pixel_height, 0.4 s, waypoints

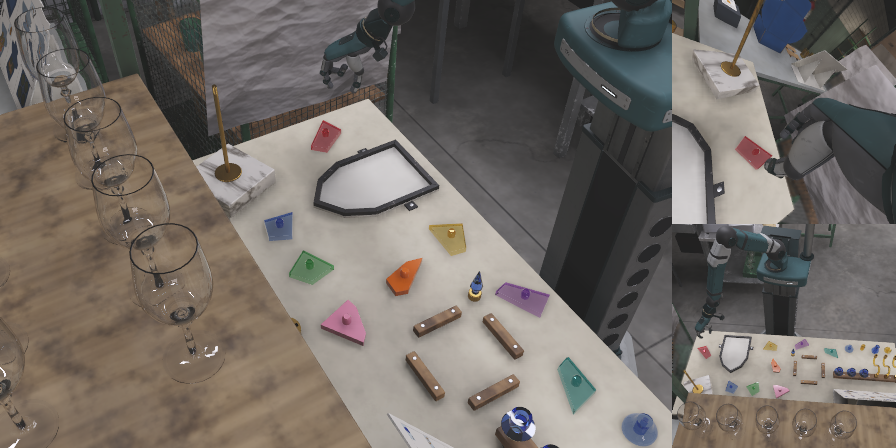R 1 971 1344, 0 100 0, -95 1 31, 25, tips 15 19 124, 15 74 125, 6 44 75. Camera 1151, -1 73 69, 100 1 0

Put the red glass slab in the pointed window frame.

R323114074526467496499t500502500i500500500m500500500
